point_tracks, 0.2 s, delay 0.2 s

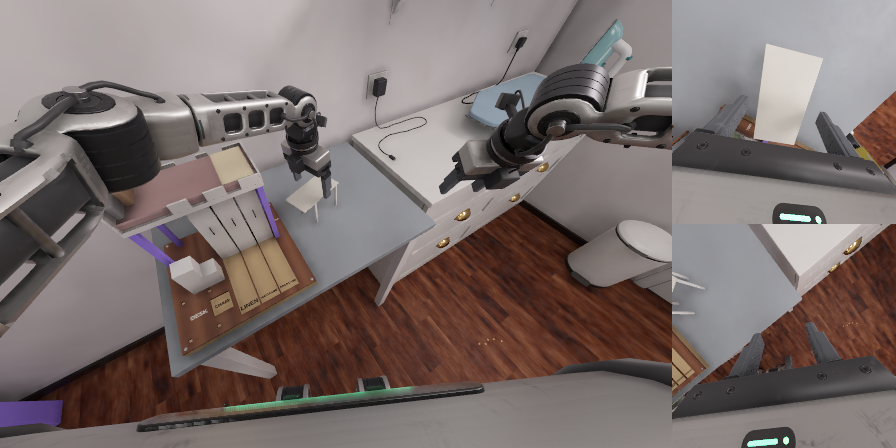R 256 -77 456, -3 29 96, 100 -8 6, 60. L -65 -106 598, 5 55 83, 78 50 -38, 96. Base. Head -5 53. Camera 539, 0 -60 -80
0: (505.0, 149.9, 0.342)
1: (441.5, 186.7, 0.454)
2: (479.1, 184.1, 0.459)
10: (303.4, 145.5, 0.499)
11: (327.4, 193.0, 0.577)
12: (295.4, 174.3, 0.620)
base: (0.000, 0.000, 0.000)
head: (-0.088, 0.926)

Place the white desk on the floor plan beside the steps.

0: (505.3, 149.7, 0.342)
1: (441.6, 186.7, 0.454)
2: (479.3, 184.0, 0.459)
10: (303.0, 147.7, 0.504)
11: (327.2, 194.2, 0.582)
12: (295.3, 175.7, 0.626)
head: (-0.086, 0.925)
